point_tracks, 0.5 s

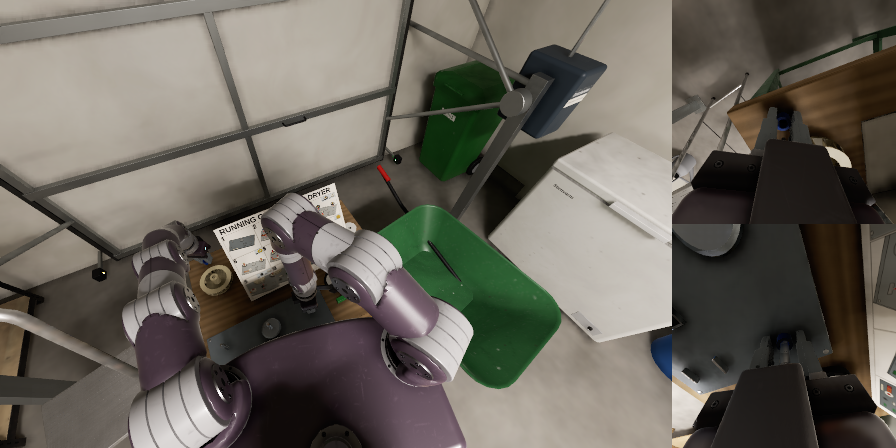R -92 278 881, 0 58 82, -27 -79 56, 35. L -510 138 992, 0 49 87, 100 4 -3, 21. Base. Camera 907, 0 -58 -82
0: (305.2, 290.6, 0.783)
1: (310.3, 310.8, 0.866)
2: (307.1, 295.7, 0.896)
10: (189.1, 245.6, 0.888)
11: (209.7, 258.6, 0.992)
12: (199.5, 258.2, 0.993)
base: (0.000, 0.000, 0.000)

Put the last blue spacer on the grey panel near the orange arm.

0: (305.0, 289.3, 0.776)
1: (310.1, 309.8, 0.859)
2: (306.8, 294.6, 0.889)
10: (188.5, 244.5, 0.881)
11: (206.7, 257.6, 0.985)
12: (201.7, 257.4, 0.985)
